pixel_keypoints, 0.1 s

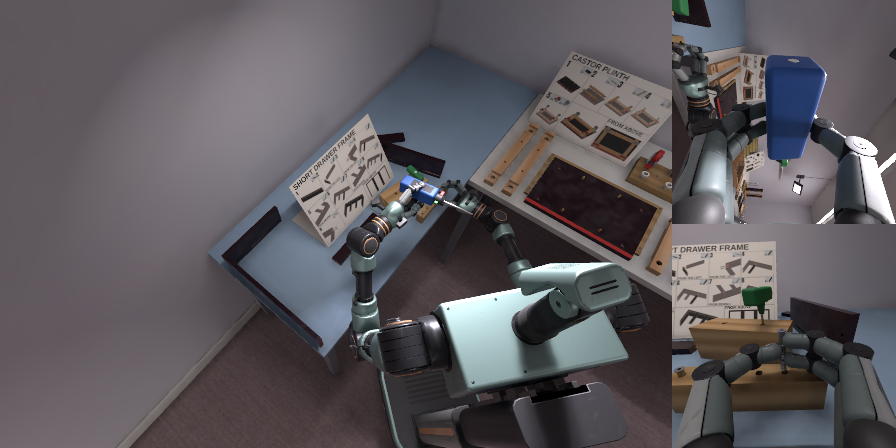R 400 -140 1402, -76 -56 32, 65 -69 33, 1, tips 0 -11 129, 12 7 130, -12 8 130. L 247 -93 1073, 74 -61 29, -12 -55 -83, 35, tips 0 29 146, 12 -23 144, -12 -23 144. Base. Camera 1253, -4 -48 -87

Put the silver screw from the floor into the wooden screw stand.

R630469502602446503603443500t500502499i500498499m500497498 L554488499583445505582458494t500461482i500532484m500533484
